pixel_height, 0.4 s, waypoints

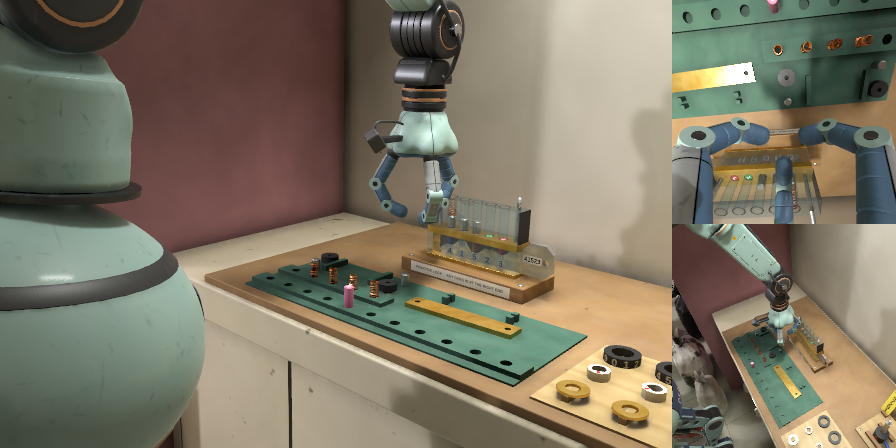R 116 241 930, -1 100 0, -18 0 98, 33, tips 0 -25 133, 21 12 133, -21 12 133. Base. Camera 341, 0 26 97, 100 -1 0

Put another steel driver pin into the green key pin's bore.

R406263035500452500499t500500500i500500499m500500499
